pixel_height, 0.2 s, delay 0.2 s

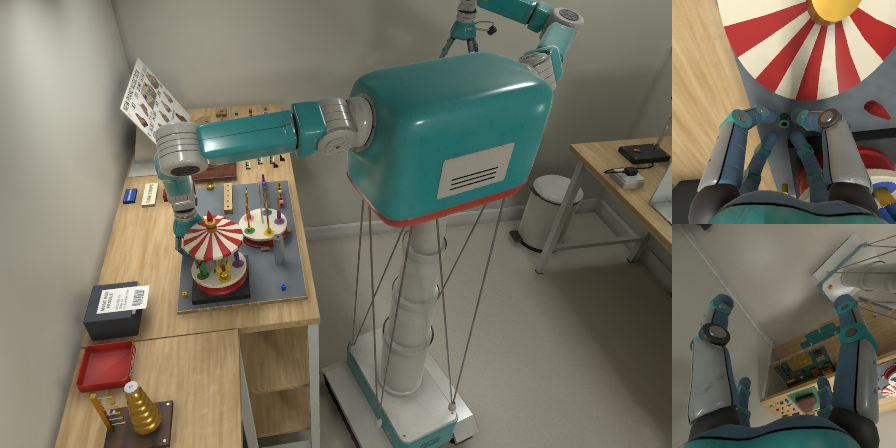R 415 630 1580, 0 100 0, -91 0 -42, 126, tips 0 -73 123, 72 0 123, 0 72 123, -72 0 123. L -389 970 1013, 0 100 0, 68 0 73, 25, tips 0 19 123, 20 0 123, 0 -20 123, -19 0 123. Base. Camera 1010, 1 65 76, 100 -2 0

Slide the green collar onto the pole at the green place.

R457058381m500500500r500500500 L194250032500500500488t500493500i492500500m500506500r508500500 B500500500
